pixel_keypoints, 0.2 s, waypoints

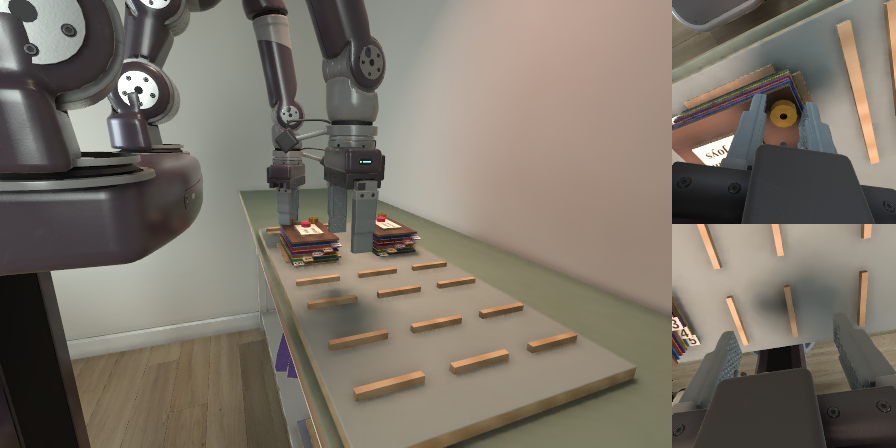R 18 14 460, -2 96 27, 33 26 -91, 86. L -110 -16 728, -3 96 26, 25 -25 94, 33. Base. Camera 261, 3 -96 -26

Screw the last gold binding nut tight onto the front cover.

R514388500 L452412501454487482450490521 B500500500
